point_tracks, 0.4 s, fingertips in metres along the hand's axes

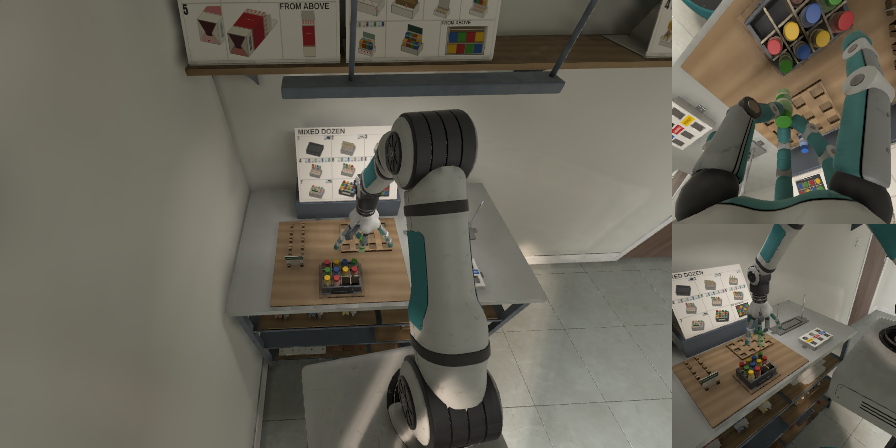R 93 52 982, 0 64 77, -5 -77 64, 17, tips 0 -15 146, 93 -30 144, 9 13 147, -11 15 146, -93 -30 143. Base. Camera 961, 0 -64 -76
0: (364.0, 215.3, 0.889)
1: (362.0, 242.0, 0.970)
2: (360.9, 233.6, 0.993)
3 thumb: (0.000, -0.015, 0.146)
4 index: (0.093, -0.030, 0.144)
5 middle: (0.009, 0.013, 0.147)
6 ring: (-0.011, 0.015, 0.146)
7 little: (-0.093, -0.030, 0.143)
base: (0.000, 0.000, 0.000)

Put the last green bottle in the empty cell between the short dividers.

0: (350.4, 237.5, 0.843)
1: (349.2, 261.9, 0.928)
2: (348.6, 256.4, 0.941)
3 thumb: (0.000, -0.009, 0.143)
4 index: (0.090, -0.029, 0.145)
5 middle: (0.006, 0.008, 0.144)
6 ring: (-0.007, 0.011, 0.144)
7 little: (-0.089, -0.029, 0.145)
